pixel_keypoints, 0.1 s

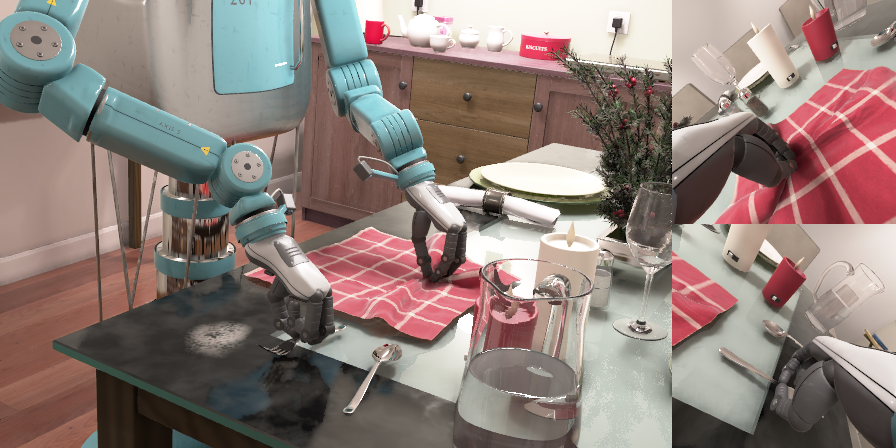R -45 149 1103, -6 95 30, 73 25 -64, 0, tips 18 37 106, 20 52 108, 6 44 68. L 148 75 1364, -12 97 22, -82 -22 53, 0, tips 17 -42 122, 21 -56 125, 5 -52 123. Base. Camera 490, 6 -95 -30

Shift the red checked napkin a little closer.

R468542500456672501469682499t500504499i500495497m500500500 L607458504590568504601573504t500486494i499511495m500502499 B500500500
